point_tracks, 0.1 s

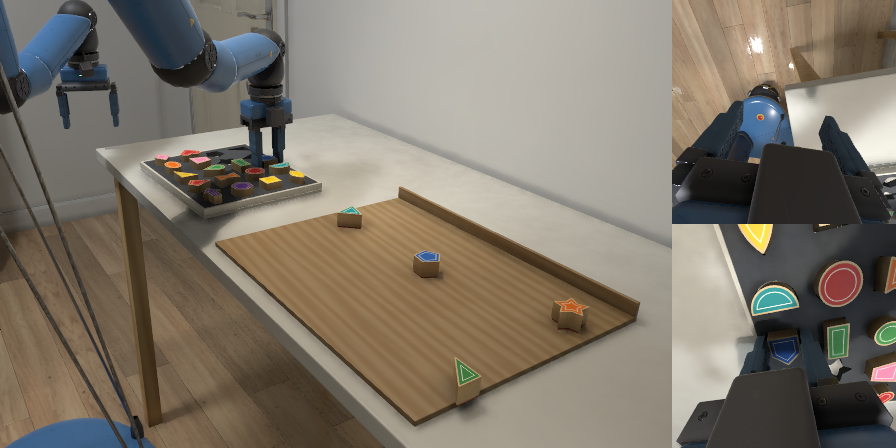R -142 -137 1355, -2 91 41, -82 22 -53, 39. L -551 -231 1469, -2 91 41, 97 -8 22, 94. Base. Camera 462, 2 -91 -41
0: (265.2, 100.0, 1.306)
1: (279.0, 154.8, 1.371)
2: (253.9, 159.5, 1.339)
10: (83.0, 66.4, 1.420)
11: (117.0, 119.1, 1.481)
12: (63.6, 121.4, 1.456)
base: (0.000, 0.000, 0.000)

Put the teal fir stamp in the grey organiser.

0: (265.0, 95.8, 1.302)
1: (278.9, 151.0, 1.366)
2: (253.8, 155.7, 1.335)
10: (83.0, 66.3, 1.420)
11: (117.0, 119.1, 1.481)
12: (63.6, 121.4, 1.456)
